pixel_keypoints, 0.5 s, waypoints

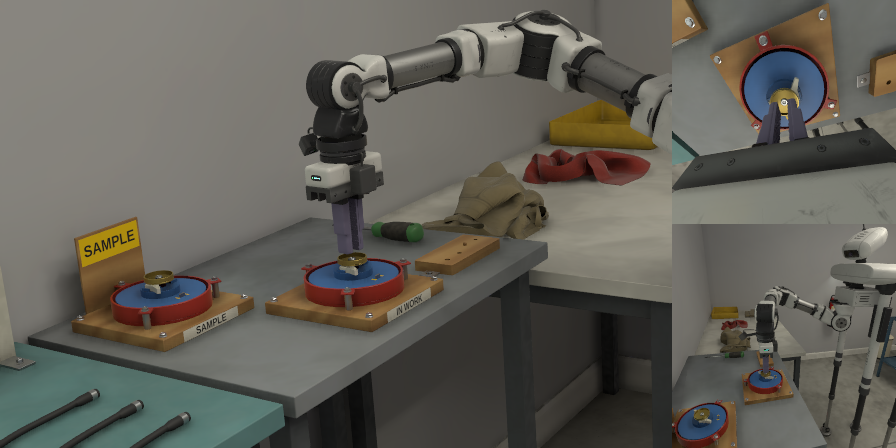R 20 26 1578, 9 96 26, 67 -25 70, 12. Base. Camera 526, -9 -96 -26

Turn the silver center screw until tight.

R532336480521472475535449501 B500500500
